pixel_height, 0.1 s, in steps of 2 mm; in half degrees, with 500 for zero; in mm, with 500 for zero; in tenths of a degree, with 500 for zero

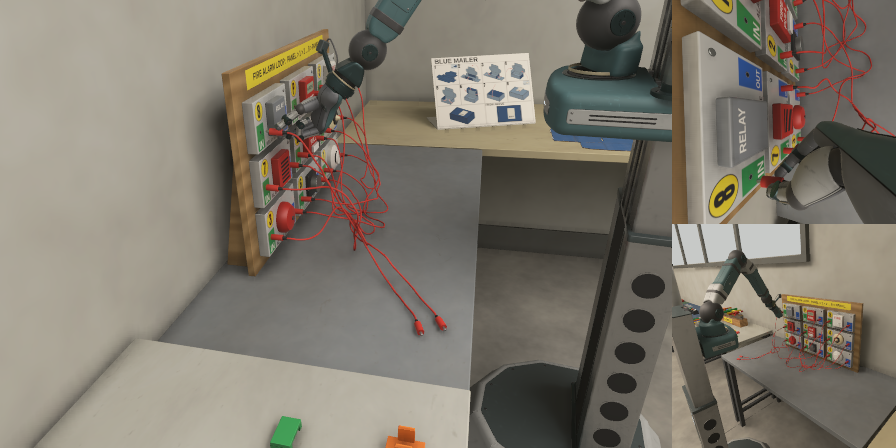R -124 310 1066, -90 25 -35, 10 92 39, 1, tips 15 36 125, 16 59 126, 7 45 64. Base. Camera 1442, -2 45 89, 100 4 0

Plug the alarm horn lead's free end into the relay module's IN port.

R279129566498503492499t502509498i501491497m500500500
